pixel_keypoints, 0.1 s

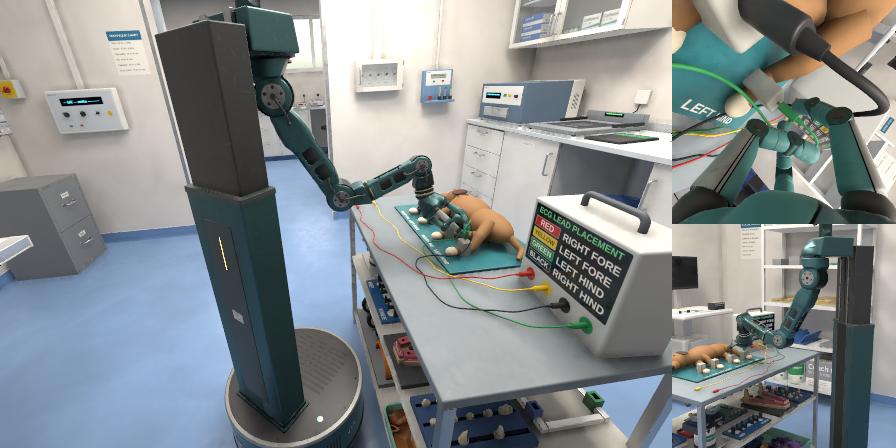R 383 25 940, 64 71 -30, 36 -62 -70, 29, tips 0 29 107, 17 10 153, -17 10 153. Base. Camera 518, -5 -91 -42

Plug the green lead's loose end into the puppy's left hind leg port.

R595468497618518500630500493i500500500m500500500 B500500500
